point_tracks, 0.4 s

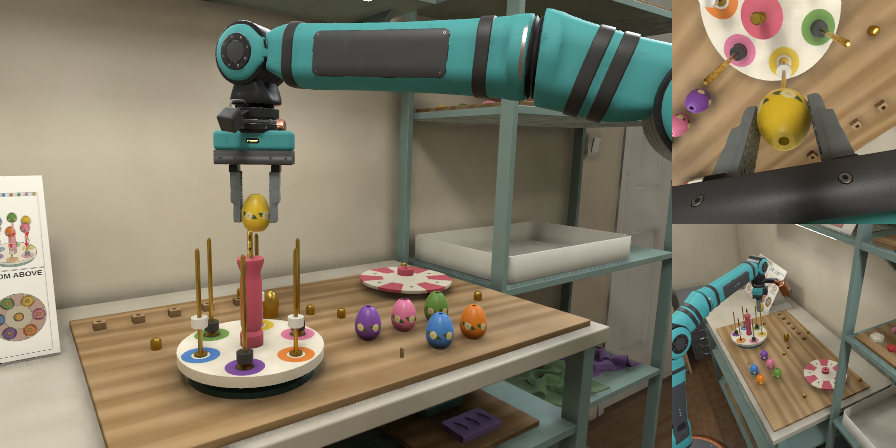R -118 -15 731, -1 99 15, -100 -1 -1, 41. Base. Camera 318, 1 -99 -16
0: (254.1, 130.4, 0.712)
1: (275.8, 213.2, 0.731)
2: (234.3, 212.7, 0.730)
base: (0.000, 0.000, 0.000)

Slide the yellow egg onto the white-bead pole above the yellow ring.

0: (253.4, 139.3, 0.715)
1: (273.5, 221.6, 0.733)
2: (235.5, 221.2, 0.732)
